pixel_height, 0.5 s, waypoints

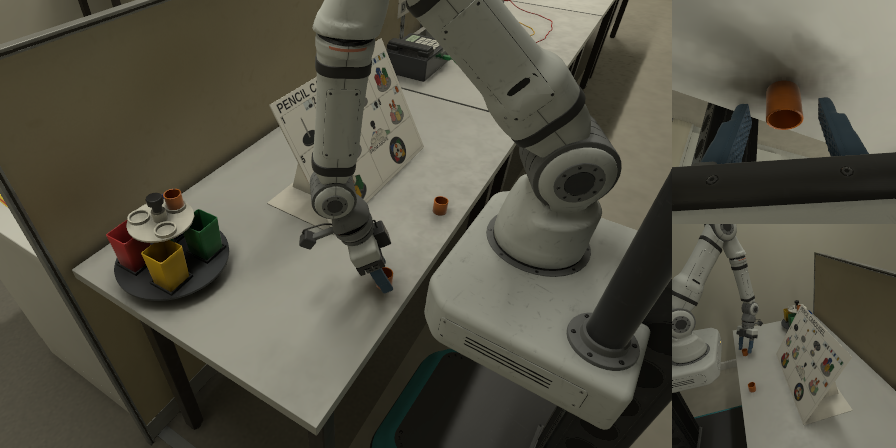R 84 670 621, 41 91 5, -12 0 99, 58. Base. Camera 703, 0 66 75, 100 1 0

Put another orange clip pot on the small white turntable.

R381274026500500500500 B500500500
